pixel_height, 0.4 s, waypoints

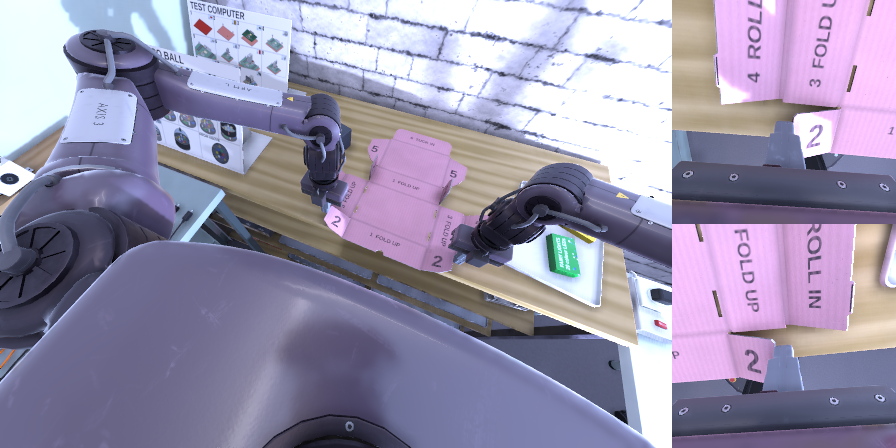R 317 555 186, 1 100 0, 91 -1 -41, 0. L -31 555 340, -1 100 1, 91 1 -40, 0. Base. Head 24 62. Camera 601, 0 89 46, 100 0 0

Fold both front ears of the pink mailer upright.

R458259044501500501500 L324207043499500499501 B500500500
